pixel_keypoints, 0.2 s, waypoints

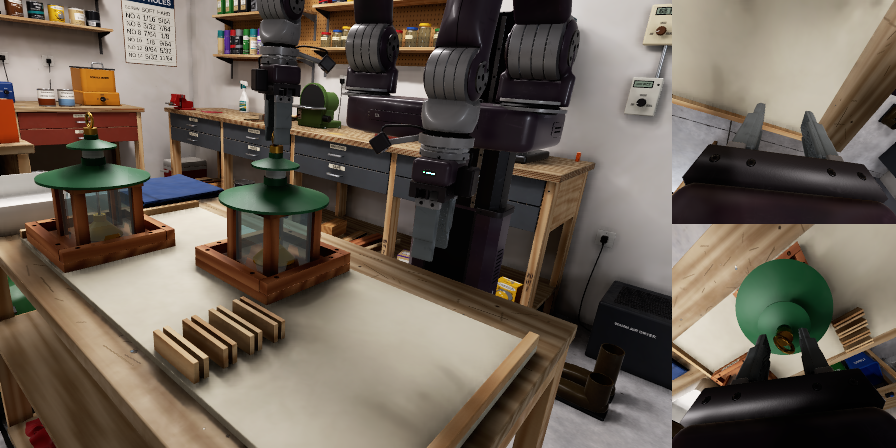R -109 -162 795, -7 95 31, 43 31 -85, 42. L 133 28 603, -7 95 31, 52 -23 82, 52. Base. Camera 1175, 7 -95 -31

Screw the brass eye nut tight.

R442265500436366479446369522 L605402500 B500500500
